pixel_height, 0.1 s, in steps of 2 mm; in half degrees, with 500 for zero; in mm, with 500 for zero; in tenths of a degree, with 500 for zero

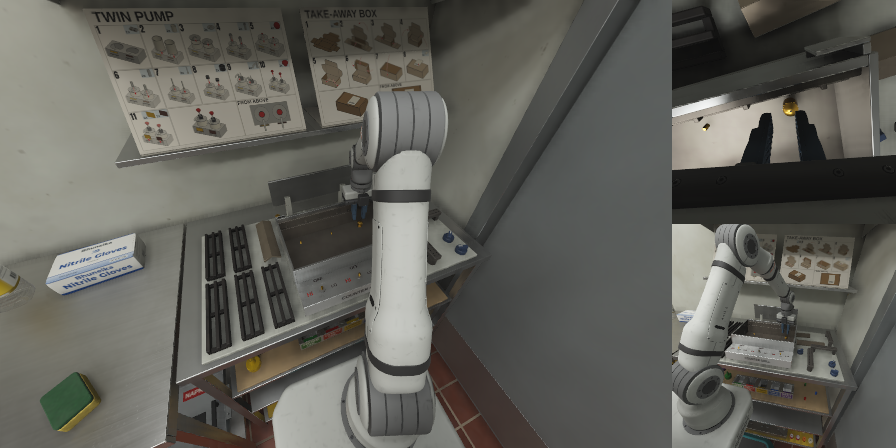R 80 547 628, 1 100 1, 98 -1 22, 23. Base. Camera 1542, 0 68 73, 100 0 0

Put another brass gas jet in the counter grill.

R348211510503486496509 B500500500
